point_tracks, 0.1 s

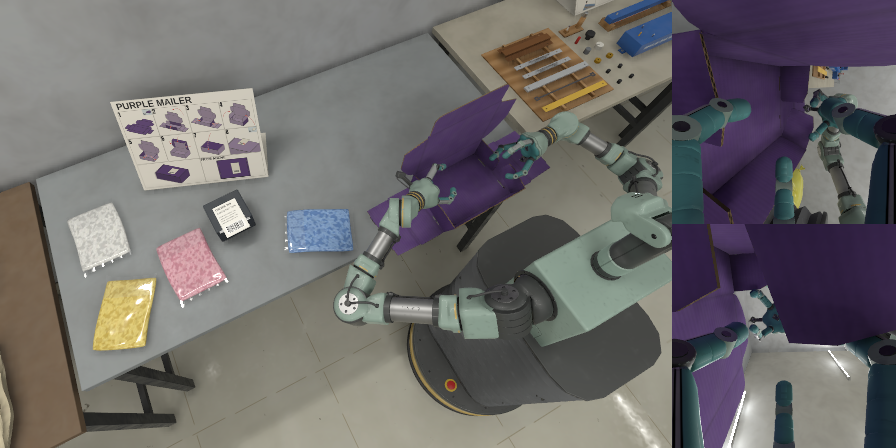R 526 -193 1260, -86 50 -8, 37 49 -79, 72, tips 0 -44 147, 38 22 147, -38 22 147. L 324 -133 1237, 63 -44 64, -4 -84 -54, 71, tips 0 45 146, 36 -21 147, -39 -22 147. Base. Camera 1978, 0 -43 -90
0: (533.4, 142.9, 1.270)
1: (492.3, 156.2, 1.296)
2: (512.7, 167.2, 1.224)
3: (0.000, -0.044, 0.147)
4: (0.038, 0.022, 0.147)
5: (-0.038, 0.022, 0.147)
10: (420.7, 195.0, 1.161)
11: (441.5, 166.2, 1.213)
12: (438.6, 192.9, 1.262)
13: (0.000, 0.045, 0.146)
14: (0.036, -0.021, 0.147)
15: (-0.039, -0.022, 0.147)
base: (0.000, 0.000, 0.000)

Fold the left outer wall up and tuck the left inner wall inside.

0: (525.9, 141.3, 1.291)
1: (485.5, 154.4, 1.318)
2: (505.2, 165.1, 1.245)
4: (0.038, 0.023, 0.147)
5: (-0.039, 0.022, 0.147)
10: (419.3, 196.4, 1.170)
11: (440.4, 164.7, 1.218)
12: (437.6, 197.5, 1.276)
13: (0.000, 0.044, 0.147)
14: (0.057, -0.045, 0.144)
15: (-0.038, -0.023, 0.147)
